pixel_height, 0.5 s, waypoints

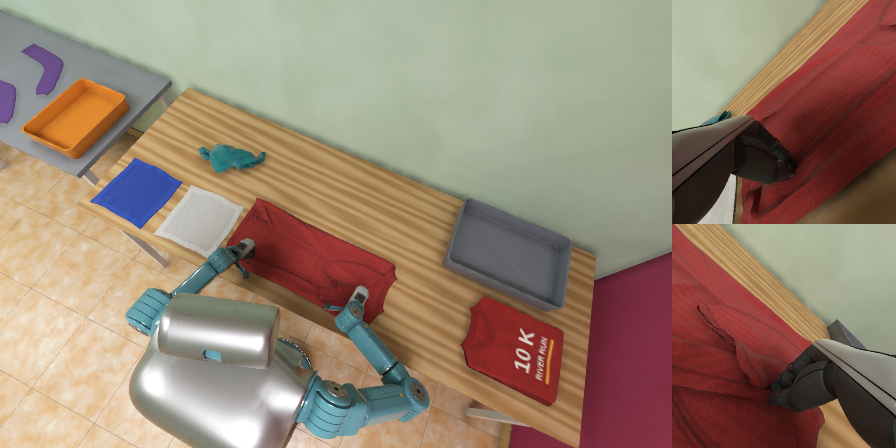R 180 1273 304, 4 100 6, 55 -7 83, 0, tips 15 37 125, 22 50 125, 4 50 125. L -241 1275 469, 0 100 -1, -39 -1 -92, 0, tips 14 -44 124, 22 -48 125, 4 -46 125. Base. Camera 1296, 7 90 44, 100 -8 0

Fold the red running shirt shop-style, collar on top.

R356298032500499500500t504534485i496479490m501491496 L249255024500500500501t505473486i496520490m501509494 B500500500
